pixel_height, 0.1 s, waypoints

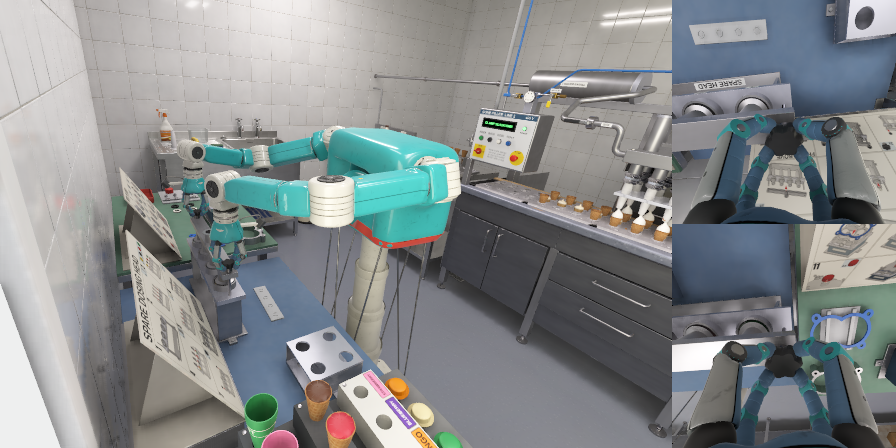R -459 466 1111, 0 100 -1, 31 0 95, 29, tips 0 -21 123, 22 0 122, 0 21 122, -23 0 123. L -248 468 778, 0 100 0, 94 0 -33, 31, tips 0 22 122, 21 0 123, 0 -23 123, -22 0 123. Base. Camera 736, 3 39 92, 100 -8 0

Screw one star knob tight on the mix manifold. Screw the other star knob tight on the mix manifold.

R196210271500499500487t500499500i501500500m500501500r499500500 L228262269500500500486t500501500i501500500m500499500r499500500 B500500500
